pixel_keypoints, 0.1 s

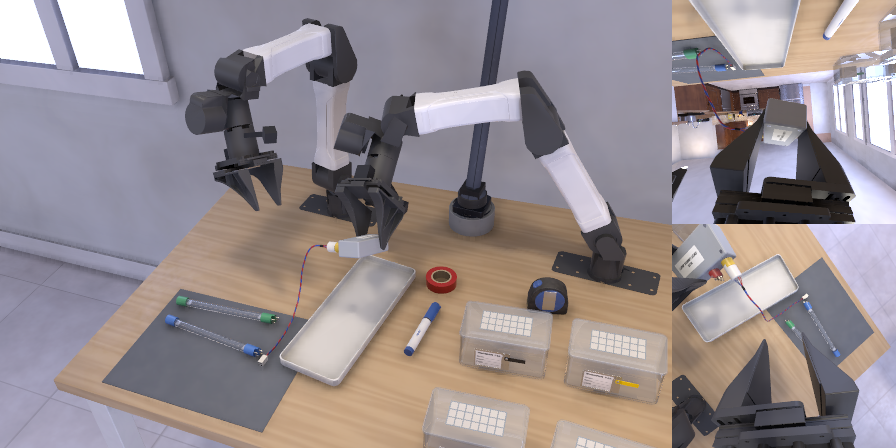R -126 -40 1254, 21 97 10, -78 22 -59, 45. L 68 34 1265, -28 91 -32, 80 3 -60, 44. Camera 947, -8 -80 -60

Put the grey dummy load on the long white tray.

R408363505434455502403464504 L549448501547540514523535507
